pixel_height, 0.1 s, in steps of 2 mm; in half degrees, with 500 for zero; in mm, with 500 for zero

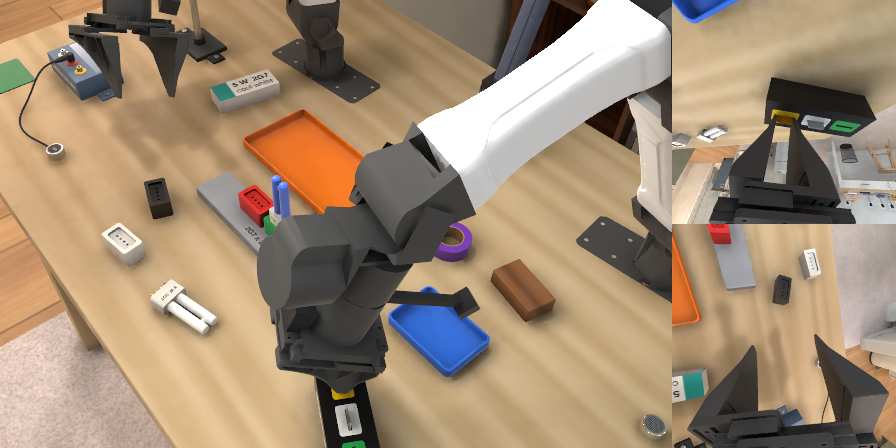R -254 555 759, -8 86 -51, -72 -40 -57, 75. L 7 619 363, -37 93 -6, 16 0 -99, 20. Camera 1473, 0 73 68, 100 0 0

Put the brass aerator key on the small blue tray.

L342370432500500499490
